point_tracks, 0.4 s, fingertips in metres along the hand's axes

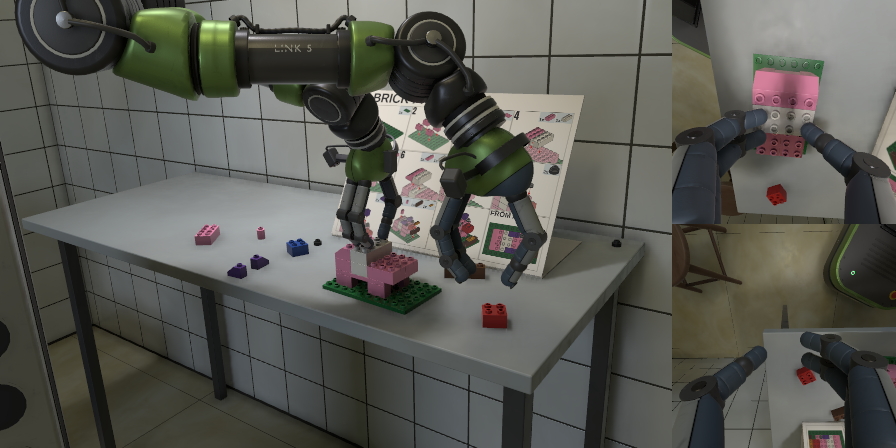R 164 49 673, 6 95 30, -83 -12 55, 33, tips 0 -26 146, 12 24 147, -12 24 147. L 56 16 939, 3 96 29, 67 -24 71, 32, tips 0 25 145, 12 -24 145, -12 -24 145. Base. Camera 1138, -6 -95 -31
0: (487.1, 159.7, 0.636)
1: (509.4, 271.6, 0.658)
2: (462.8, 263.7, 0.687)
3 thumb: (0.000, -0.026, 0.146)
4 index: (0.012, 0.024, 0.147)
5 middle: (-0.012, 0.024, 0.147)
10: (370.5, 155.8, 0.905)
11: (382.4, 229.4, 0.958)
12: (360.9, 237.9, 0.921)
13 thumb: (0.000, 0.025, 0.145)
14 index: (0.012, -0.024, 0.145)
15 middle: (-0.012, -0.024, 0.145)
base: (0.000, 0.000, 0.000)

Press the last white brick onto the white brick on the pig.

0: (490.9, 161.1, 0.636)
1: (512.5, 273.0, 0.658)
2: (465.7, 264.9, 0.687)
5 middle: (-0.012, 0.025, 0.147)
10: (369.9, 152.0, 0.903)
11: (377.1, 227.7, 0.948)
12: (365.2, 232.4, 0.928)
13 thumb: (0.000, 0.011, 0.141)
14 index: (0.012, -0.014, 0.143)
15 middle: (-0.012, -0.015, 0.144)
